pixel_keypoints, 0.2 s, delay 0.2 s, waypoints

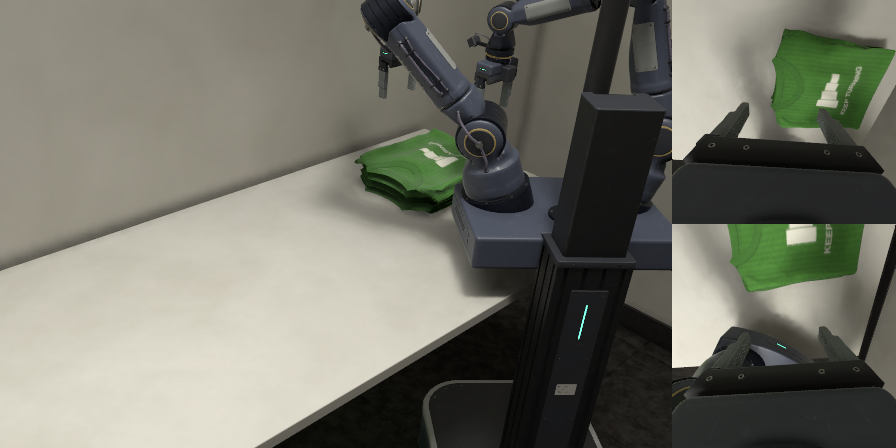R 392 -298 1873, -5 87 50, 74 -31 60, 99. L 162 -356 1956, -4 86 50, 74 -31 60, 99. Base. Camera 961, 4 -87 -49

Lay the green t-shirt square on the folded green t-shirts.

R669246485645325482676309487 L563225476576287478541302473 B500500500
